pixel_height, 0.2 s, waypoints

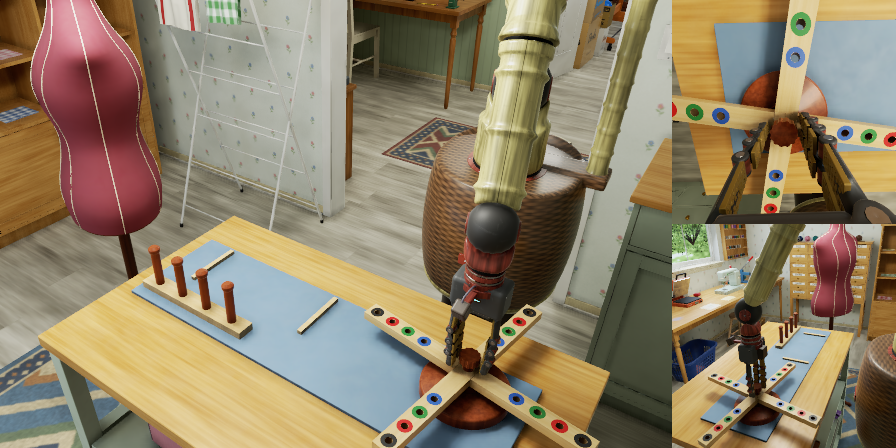R 242 772 771, 0 100 0, -83 0 56, 46. Camera 875, 0 54 84, 100 0 0

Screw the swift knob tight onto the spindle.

R469356102500500500474
